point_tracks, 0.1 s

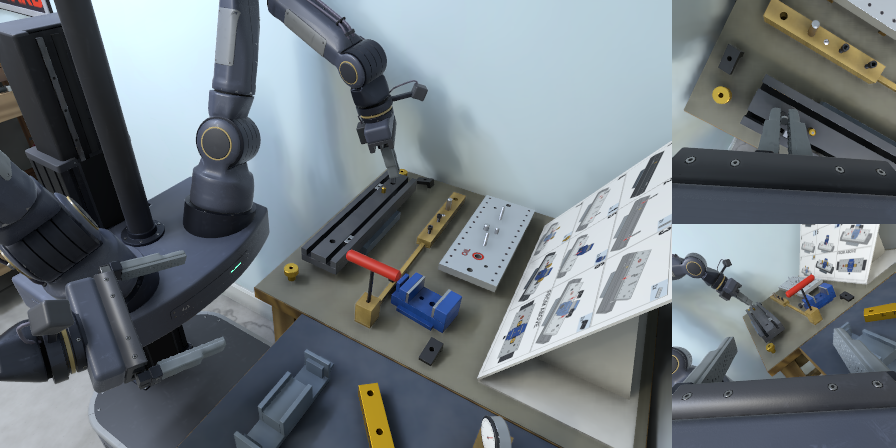R -168 91 532, 78 -21 59, 49 79 -36, 110. L 118 -112 928, 32 79 53, -15 59 -79, 8. Base. Camera 547, 2 -80 -60
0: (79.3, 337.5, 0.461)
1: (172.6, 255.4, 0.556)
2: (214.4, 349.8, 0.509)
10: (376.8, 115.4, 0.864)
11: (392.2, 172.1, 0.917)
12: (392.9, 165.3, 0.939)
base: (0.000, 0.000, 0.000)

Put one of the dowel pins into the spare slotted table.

0: (79.2, 337.6, 0.461)
1: (172.5, 255.5, 0.556)
2: (214.3, 349.8, 0.509)
10: (376.6, 118.1, 0.868)
11: (392.1, 173.4, 0.924)
12: (392.6, 168.6, 0.939)
